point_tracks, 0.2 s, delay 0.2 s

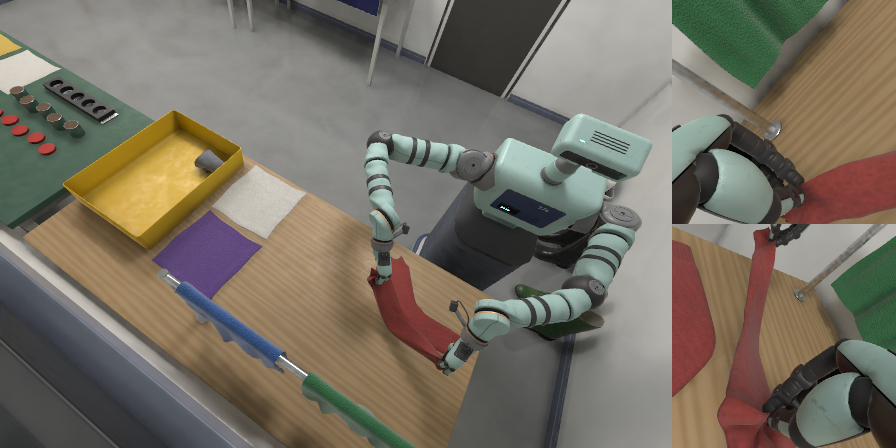R 137 163 967, -10 52 85, 6 85 -52, 0, tips 10 40 102, 18 44 104, 2 47 104. L 296 376 855, -9 51 85, 54 -70 48, 0, tips 13 -37 103, 18 -47 105, 3 -43 103. Base. Camera 1832, 10 -52 -85
0: (388.4, 259.0, 0.865)
1: (378.7, 272.2, 0.972)
2: (379.6, 278.3, 0.961)
3: (0.010, 0.040, 0.102)
4: (0.018, 0.044, 0.104)
5: (0.002, 0.047, 0.104)
10: (461.7, 352.7, 0.753)
11: (443.8, 356.3, 0.860)
12: (441.1, 362.9, 0.850)
13: (0.013, -0.037, 0.103)
14: (0.018, -0.047, 0.105)
15: (0.003, -0.043, 0.103)
base: (0.000, 0.000, 0.000)

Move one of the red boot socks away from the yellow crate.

0: (389.3, 260.0, 0.880)
1: (379.5, 272.9, 0.987)
2: (380.4, 278.9, 0.977)
3: (0.017, 0.063, 0.089)
4: (0.016, 0.029, 0.096)
5: (0.004, 0.038, 0.101)
10: (461.3, 352.3, 0.768)
11: (443.7, 356.0, 0.875)
12: (441.1, 362.4, 0.865)
13: (0.017, -0.061, 0.089)
14: (0.017, -0.028, 0.096)
15: (0.004, -0.038, 0.100)
